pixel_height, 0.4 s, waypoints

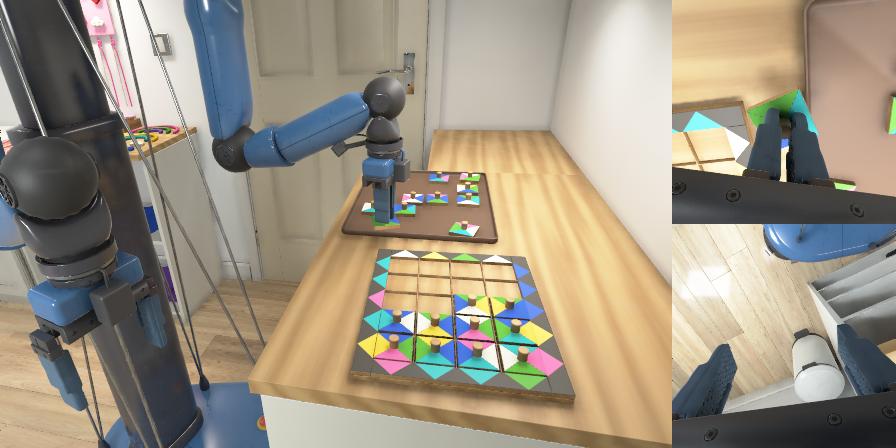R -266 346 373, 0 100 0, 49 0 87, 94. L 78 364 777, 0 100 1, 49 -1 87, 12. Base. Camera 430, -2 44 90, 100 5 0

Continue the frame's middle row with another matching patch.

R117362084 L417252066500524500494 B500500500
